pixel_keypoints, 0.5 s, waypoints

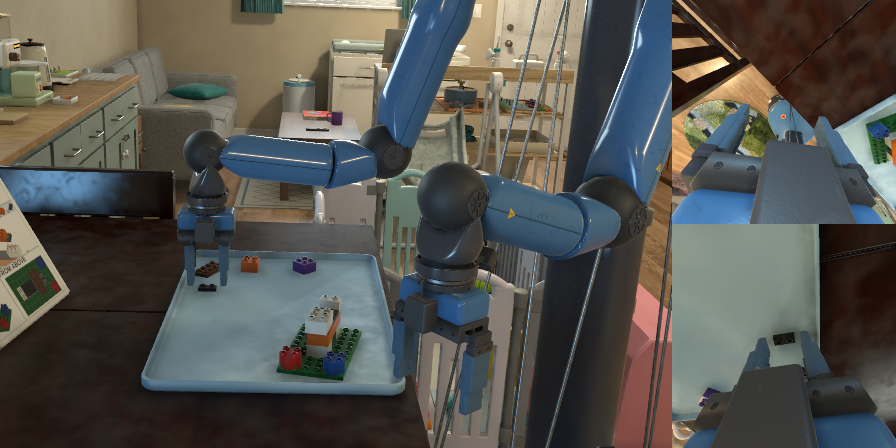R -225 93 1431, -4 95 30, -100 -2 -6, 46. L 116 183 943, -4 95 29, -64 -25 73, 94. Base. Camera 547, 4 -96 -29

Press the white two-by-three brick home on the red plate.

R371488502390586502353585502 L607591500 B500500500
